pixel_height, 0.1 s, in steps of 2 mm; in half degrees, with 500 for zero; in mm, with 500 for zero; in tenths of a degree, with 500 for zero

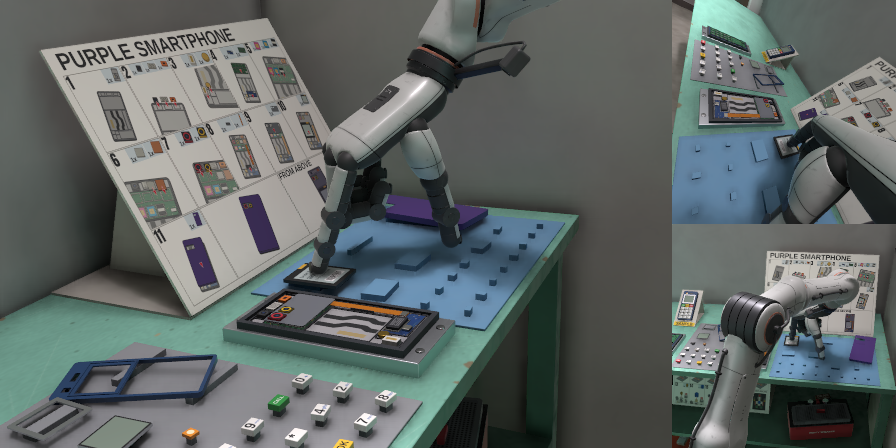R 41 303 869, 3 100 1, -95 4 -31, 99, tips 22 -15 175, 21 147 177, 9 62 105, -14 57 93, -30 56 84. Base. Camera 1098, -2 30 95, 100 5 0

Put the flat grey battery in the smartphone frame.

R383245397500500500498t500500500i500501499m500500500r500500500l500500500 B500500500
